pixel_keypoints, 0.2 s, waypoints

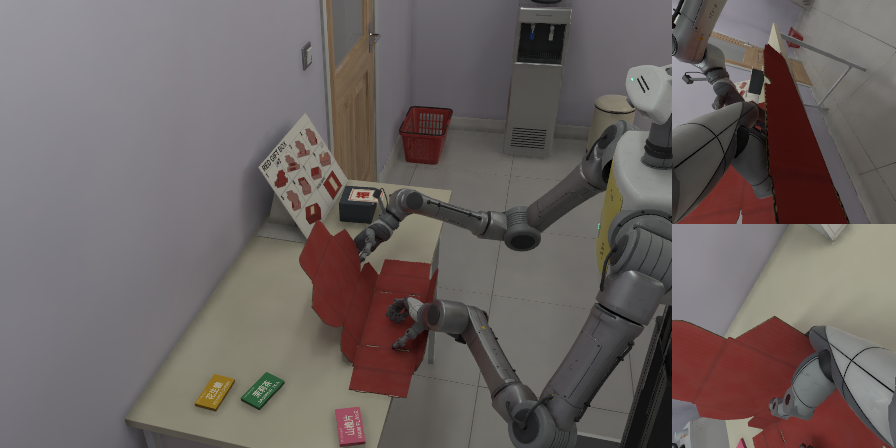R 52 105 1828, -35 66 -67, -57 41 71, 54, tips 13 16 134, 25 86 136, 6 86 135, -11 87 131. L 163 285 1727, -56 63 54, -5 62 -78, 79, tips 11 -3 134, 25 -98 136, 6 -99 135, -11 -99 131. Base. Camera 2064, -5 -83 -55

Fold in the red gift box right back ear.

R541511496536546496520556490t500501500i500500500m500498500r500500500 L587627504560684505559646502t500498500i504499500m501500501r500500500 B500499500
